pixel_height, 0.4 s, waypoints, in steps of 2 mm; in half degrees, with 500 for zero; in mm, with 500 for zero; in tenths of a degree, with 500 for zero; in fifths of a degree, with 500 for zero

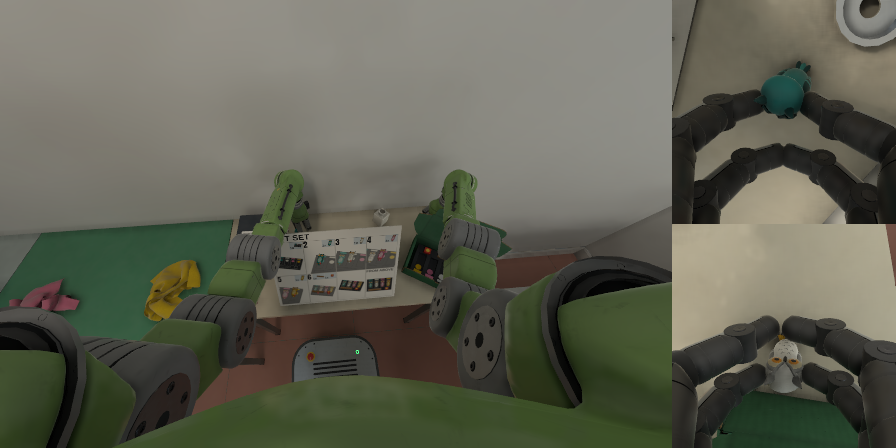R 401 795 501, 1 100 5, 97 0 -25, 1, tips 18 -10 144, 18 7 143, -18 19 146, -18 -20 147. L -141 796 473, 5 99 -9, -48 10 87, 19, tips 18 16 145, 18 -19 145, -18 -5 141, -18 5 140. Base. Head -5 58. Camera 1656, 0 85 53, 100 0 0

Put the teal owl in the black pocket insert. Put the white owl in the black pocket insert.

R432220437500500500517t500492502i500510504m500497500r500504500 L301226436500500500485t500480491i500533484m500518491r500482491 B500500500
